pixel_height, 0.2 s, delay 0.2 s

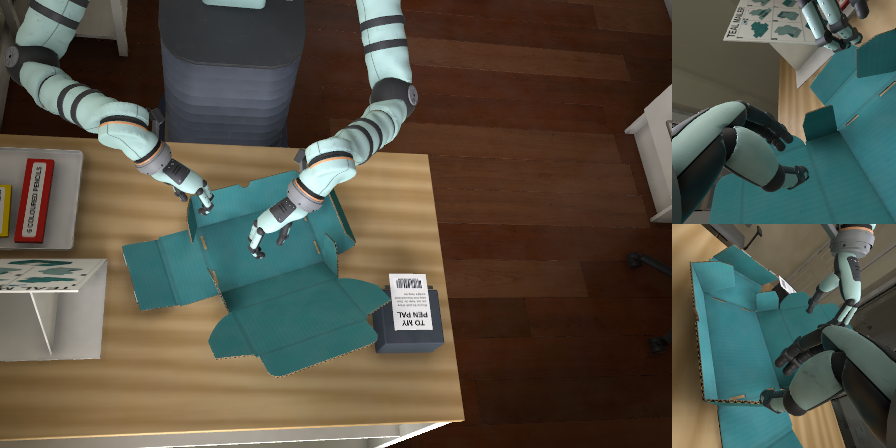R -54 1096 535, 14 98 -11, 88 -18 -43, 30, tips 13 18 104, 18 60 105, 3 60 105. L 89 1063 446, 4 96 -28, 85 11 52, 30, tips 13 -18 104, 18 -61 105, 3 -61 106. Base. Camera 1221, 18 89 42, 98 -19 0

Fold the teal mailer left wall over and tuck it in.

R189205121495466498501t500499500i500501500m500499499 L241264136501504483501t500500500i500500500m500500500 B500500500
